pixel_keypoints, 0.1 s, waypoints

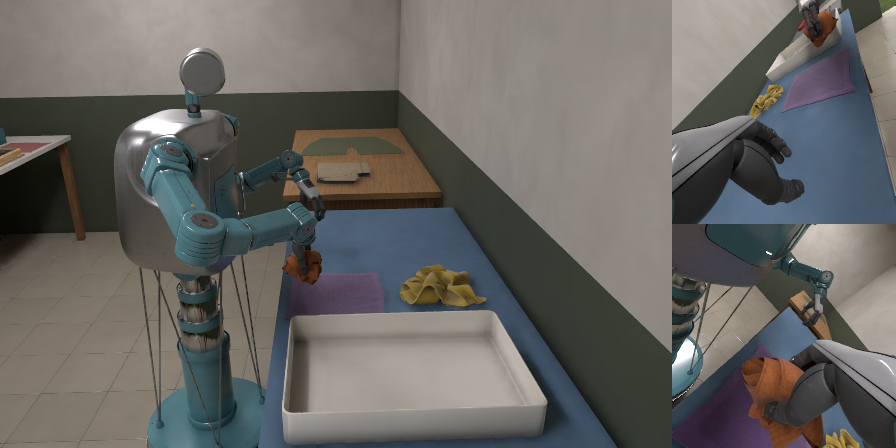R -88 117 1493, 10 88 46, -1 -46 89, 26, tips 15 23 125, 21 63 126, 4 64 125. L -85 -25 1922, 6 95 32, -69 -19 70, 36, tips 15 -21 124, 21 -72 125, 4 -72 125. Base. Camera 791, -2 -93 -37

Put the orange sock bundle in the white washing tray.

R462504500468565505468556496t500503500i500498499m500499500 L473440500469486502482490498t500500500i500500500m500500500 B501491505
